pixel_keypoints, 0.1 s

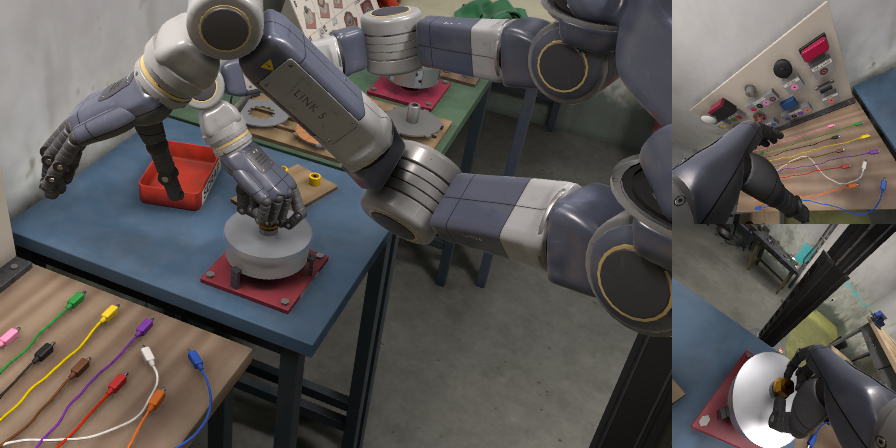R -103 2 1202, -10 81 58, 90 32 -29, 16, tips 18 25 107, 19 67 108, 6 45 63, -10 41 57, -22 41 52. L -227 -42 823, -9 81 58, 99 12 -1, 96, tips 15 12 123, 21 -106 124, 4 -106 125, -13 -107 122, -28 -104 102. Base. Camera 803, 9 -81 -58

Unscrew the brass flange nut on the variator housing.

R436401500419495501444508499t498497499i498505500m500499506r500499505l500499503 L275281500338448500229428500 B500500500
